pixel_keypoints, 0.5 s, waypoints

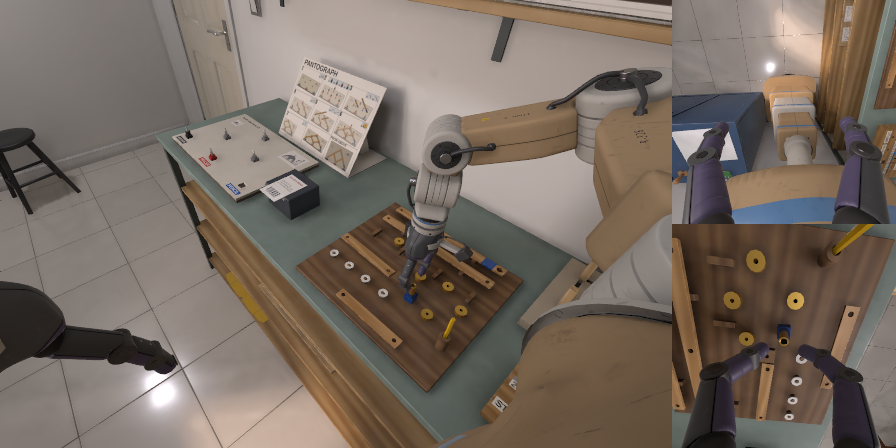R 166 111 694, 1 74 67, -68 50 -54, 34, tips 0 -26 146, 0 25 146. L -210 153 257, 0 75 67, 76 -43 48, 126, tips 0 75 146, 0 -74 147. Base. Head -40 42. Camera 637, 0 -74 -67

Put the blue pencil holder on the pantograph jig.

R584548560582590555567614552t500500500i500500500 L124677500326704500122885500 B500500500 E500500
